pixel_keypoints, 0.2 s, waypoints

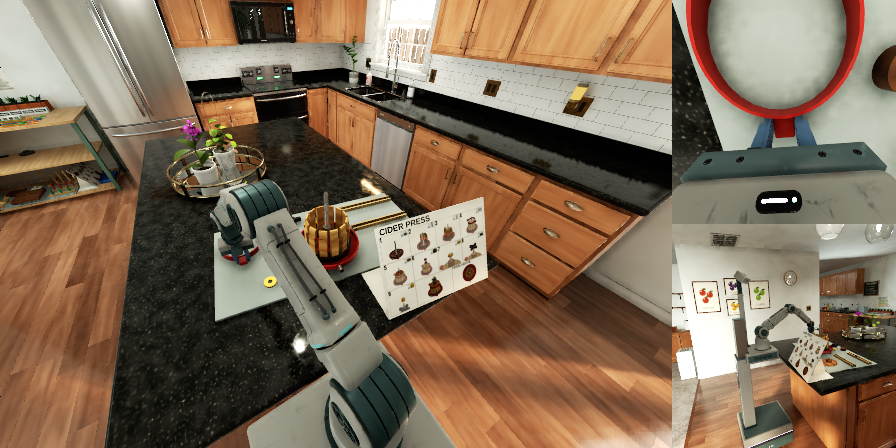R -357 136 905, -3 71 71, 93 -25 28, 28. Base. Head -31 41. Camera 718, 0 -76 -66

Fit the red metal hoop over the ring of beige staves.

R398520501404552505409550496 B500500499 E503500
